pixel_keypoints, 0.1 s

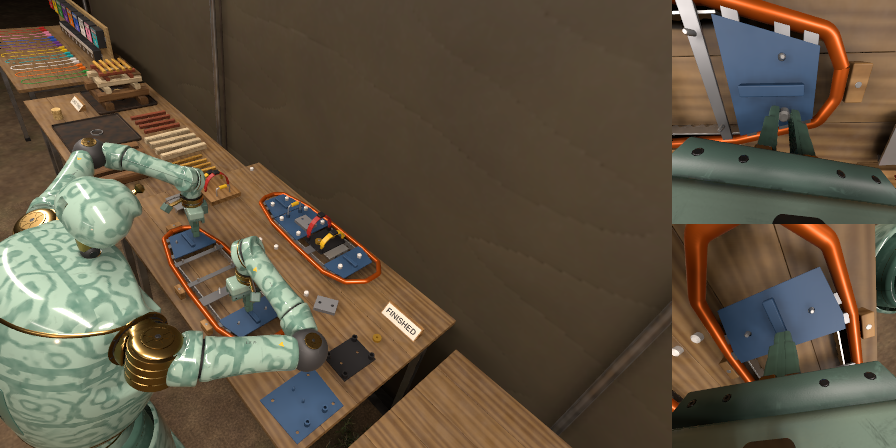R -248 234 1187, -13 77 62, -82 27 -50, 0. L -475 25 1411, -12 77 62, -46 -60 65, 14. Base. Camera 1829, 12 -77 -62

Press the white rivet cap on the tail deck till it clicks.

R412579503416620503409624503 L356466499359506496361511502 B500500500
